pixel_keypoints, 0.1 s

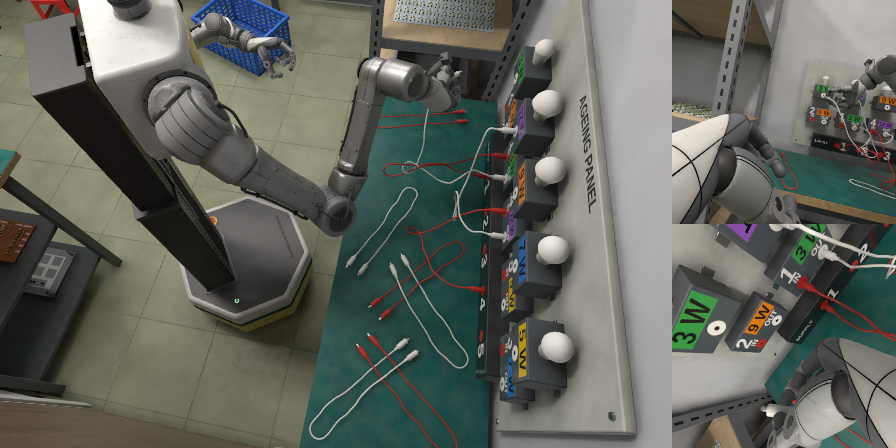R 289 -363 1021, 42 -69 59, 51 72 47, 0, tips 18 39 122, 19 61 124, 7 49 67, -11 47 60. L -153 -464 1272, 49 86 14, -85 44 28, 11, tips 17 -32 122, 18 -70 124, 7 -47 80, -11 -44 71. Base. Camera 1868, -2 -45 -90

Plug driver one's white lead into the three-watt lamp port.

R598312495616273493617281490t501512496i502487493m500499501r500500500 L430221500445279501455269499t500500500i500500499m500500500r500500500 B500500500
